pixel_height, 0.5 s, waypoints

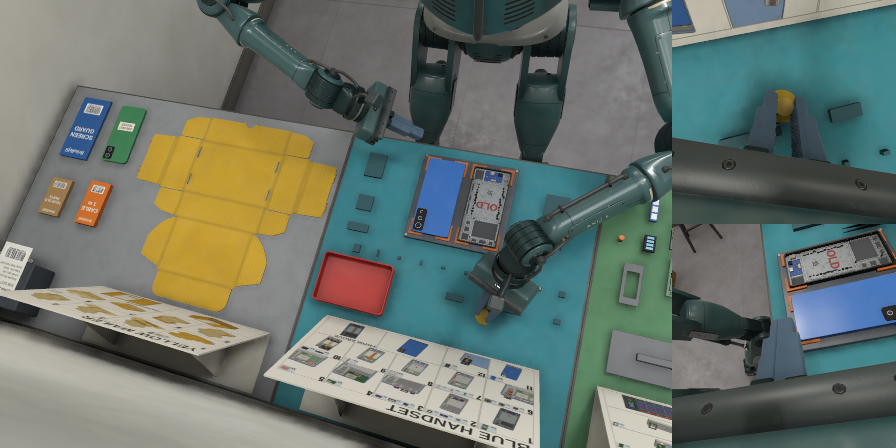R -59 1074 582, 79 57 -24, -29 -1 -96, 0. L 50 1152 227, -34 87 -37, -75 -1 67, 14. Base. Camera 1178, -19 92 34, 98 20 0

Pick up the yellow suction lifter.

R424136088500500500501 L481288069500505500486 B500500500
